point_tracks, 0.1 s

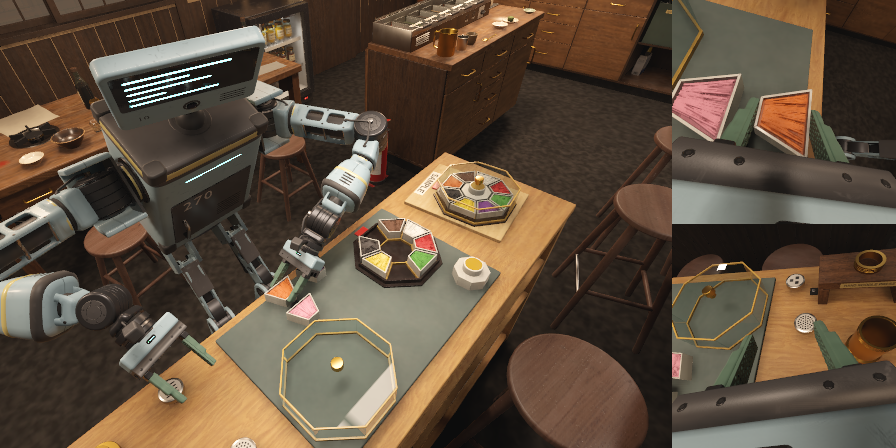R -262 286 717, 74 66 10, -47 62 -63, 68. L -138 174 1009, -50 86 2, -73 -44 52, 58. Base. Camera 855, -4 -73 -68
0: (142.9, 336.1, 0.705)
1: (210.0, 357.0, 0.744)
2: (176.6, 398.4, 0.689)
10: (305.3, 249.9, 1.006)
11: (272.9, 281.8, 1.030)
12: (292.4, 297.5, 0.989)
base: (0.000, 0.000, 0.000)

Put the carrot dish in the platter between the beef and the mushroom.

0: (142.7, 336.1, 0.705)
1: (209.9, 356.9, 0.744)
2: (176.6, 398.4, 0.689)
10: (306.3, 243.1, 0.994)
11: (274.4, 276.4, 1.015)
12: (292.1, 290.3, 0.978)
